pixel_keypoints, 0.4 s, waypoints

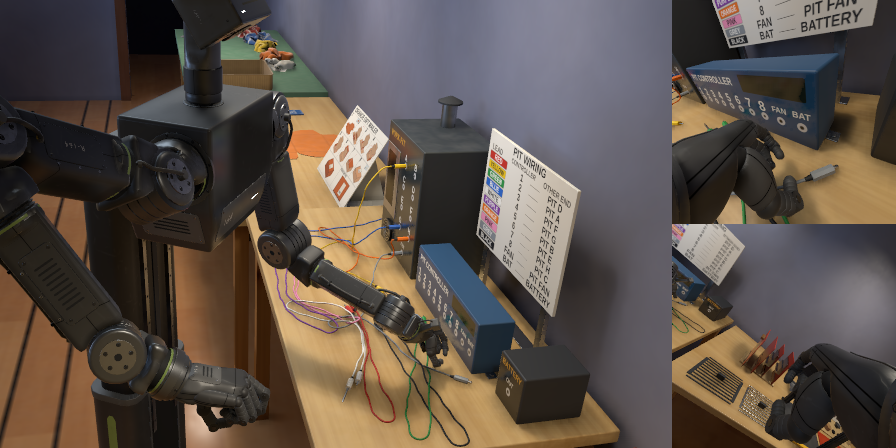R -123 263 963, 29 85 44, 95 -32 0, 13, tips 14 22 91, 14 58 91, 6 37 62, -9 34 56, -18 33 50. L 242 308 1640, 42 89 20, -39 37 -85, 14, tips 14 -21 90, 14 -58 92, 5 -37 62, -8 -34 56, -18 -33 50. Base. Camera 994, 5 -91 -42

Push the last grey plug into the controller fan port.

R374691500394802500420788500t500500500i500499500m500500500r500500500l500500499 L601653499618730496623715499t500500500m500500501r500500500l500500500 B500500500
